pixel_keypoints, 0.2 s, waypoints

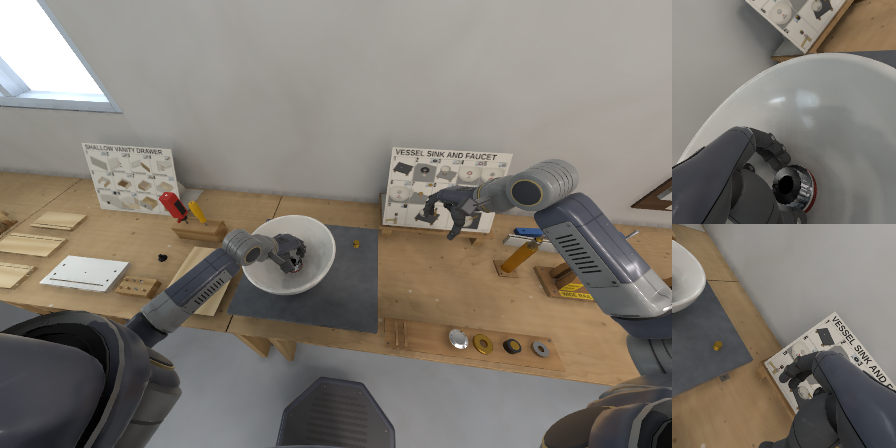R 267 -2 575, 0 65 76, -36 -71 61, 70, tips 15 4 125, 23 89 126, 6 89 125, -10 40 66, -21 39 60. L -138 121 729, 1 65 76, -53 65 -55, 54, tips 15 -12 124, 24 -81 125, 6 -81 125, -10 -40 66, -22 -40 59. Base. Camera 1539, 0 -65 -76

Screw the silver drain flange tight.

R622443500614516500591480500t500500500i500500500m500500500r500500500l500500500 L450521502454567501459541502t500501500i500500501m500499500r500500499l500500500 B500500500
